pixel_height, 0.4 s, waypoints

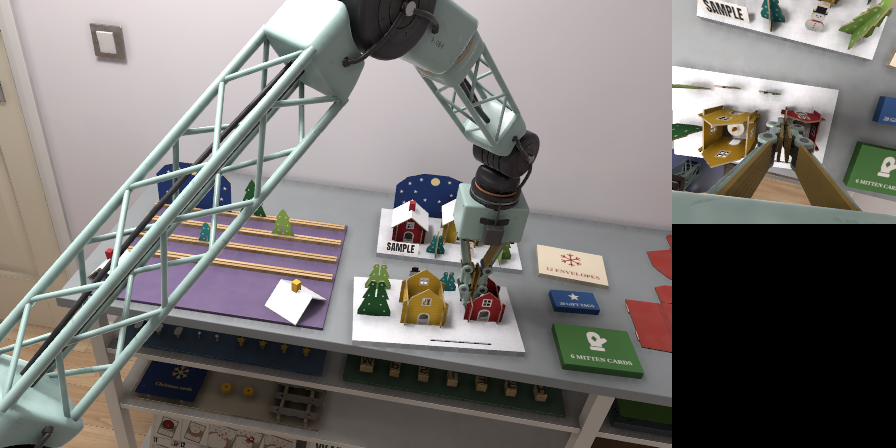R 321 798 916, 0 100 0, 100 0 -4, 1. Camera 857, 3 57 82, 100 -5 0

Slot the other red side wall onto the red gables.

R469293059500500500511
